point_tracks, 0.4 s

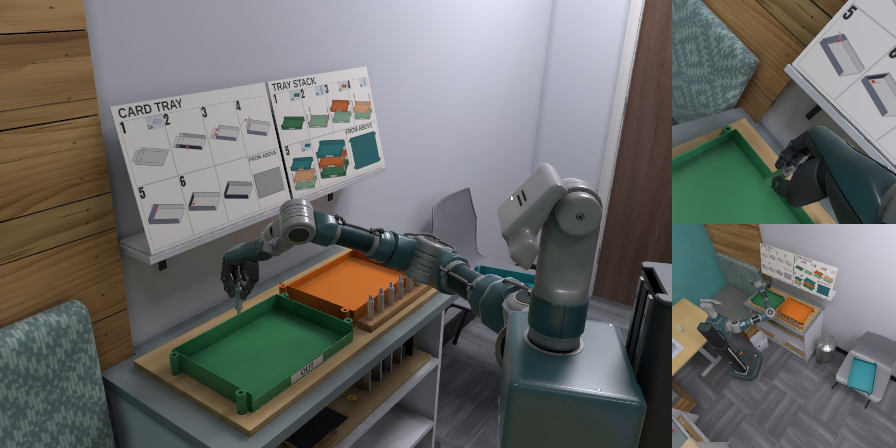R -210 146 1272, -16 90 41, -93 -28 25, 9, tips 15 34 124, 21 58 125, 4 57 126, -13 52 121, -27 54 109. Base. Camera 1566, 0 -93 -36
0: (242.5, 241.5, 1.223)
1: (243.0, 293.0, 1.268)
2: (231.1, 288.9, 1.276)
3: (0.015, 0.034, 0.124)
4: (0.021, 0.058, 0.125)
5: (0.004, 0.057, 0.126)
6: (-0.013, 0.052, 0.121)
7: (-0.027, 0.054, 0.109)
base: (0.000, 0.000, 0.000)

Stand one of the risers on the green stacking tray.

0: (196.8, 257.2, 1.171)
1: (196.8, 309.7, 1.218)
2: (188.3, 306.7, 1.222)
3: (0.014, 0.043, 0.122)
4: (0.021, 0.055, 0.124)
5: (0.004, 0.052, 0.124)
